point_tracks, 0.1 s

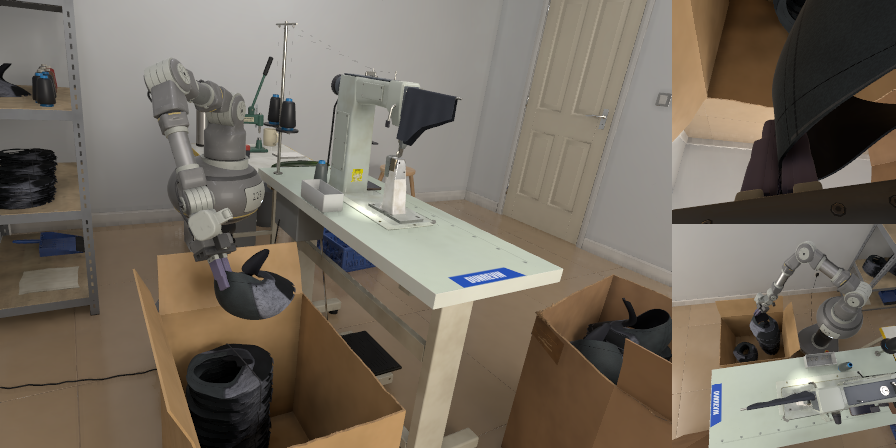R -269 146 1139, 37 91 -18, 58 -8 81, 6. Camera 1250, 10 -94 -34
0: (209.6, 237.7, 1.160)
1: (221.1, 283.7, 1.128)
2: (229.4, 281.7, 1.150)

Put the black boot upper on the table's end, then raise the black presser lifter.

0: (212.5, 234.8, 1.158)
1: (225.3, 280.6, 1.129)
2: (231.6, 279.1, 1.145)
